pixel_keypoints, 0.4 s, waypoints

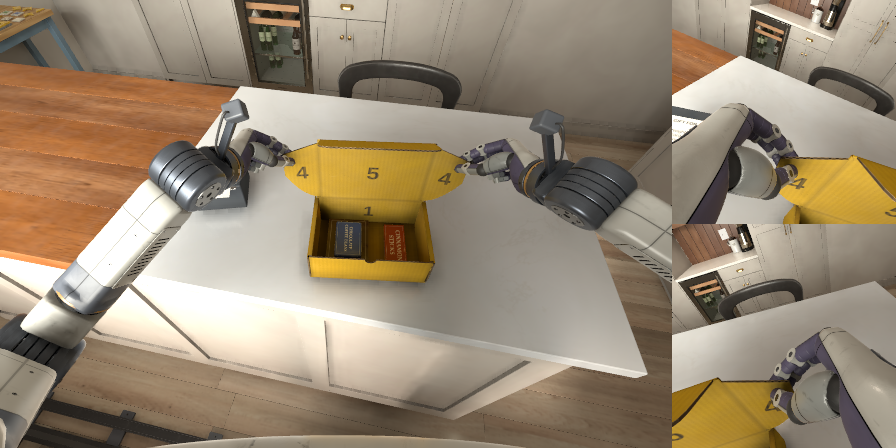R 237 -109 595, -66 5 75, 54 -66 52, 0, tips 15 40 123, 23 52 124, 6 56 125, -10 41 57, -22 41 52. L -93 -125 608, 71 11 70, 43 71 -55, 0, tips 15 -40 124, 23 -52 124, 6 -55 125, -10 -41 57, -21 -40 52. Base. Head 0 52. Camera 592, 0 -62 -79

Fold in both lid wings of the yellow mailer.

R692421464621424487627417484t502515494i499494497m499490496r500501499l500500500 L397403463455414486449405484t502484493i499507497m499510495r500498499l500500500 B500500500
